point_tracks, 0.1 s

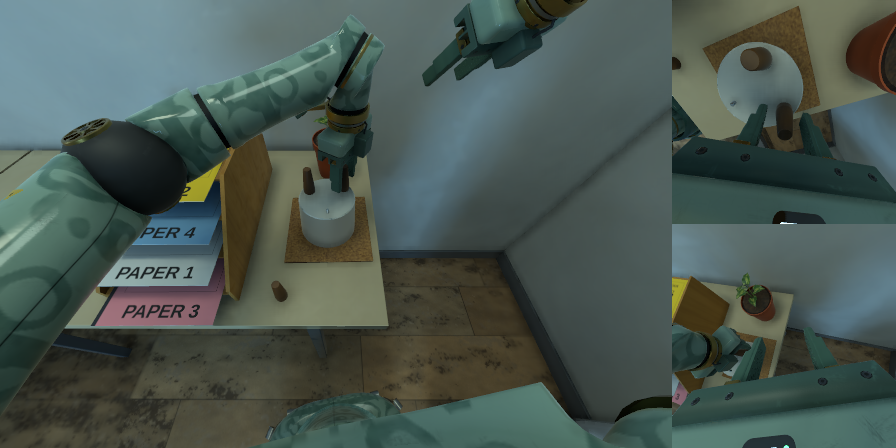R 175 -239 353, -28 0 96, 91 -32 27, 55. L 15 -96 470, -2 59 81, 52 -69 51, 46. Base. Head -10 53. Camera 455, 0 -60 -80
0: (532.1, -1.6, 0.238)
1: (427.4, 74.9, 0.343)
2: (464.2, 68.5, 0.363)
10: (345.6, 122.8, 0.373)
11: (349.9, 168.3, 0.487)
12: (334.2, 186.7, 0.453)
base: (0.000, 0.000, 0.000)
head: (-0.169, 0.921)

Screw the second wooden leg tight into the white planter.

0: (532.0, -1.5, 0.238)
1: (427.3, 75.0, 0.343)
2: (464.2, 68.6, 0.363)
10: (345.5, 123.3, 0.373)
11: (343.9, 167.2, 0.490)
12: (340.7, 188.7, 0.451)
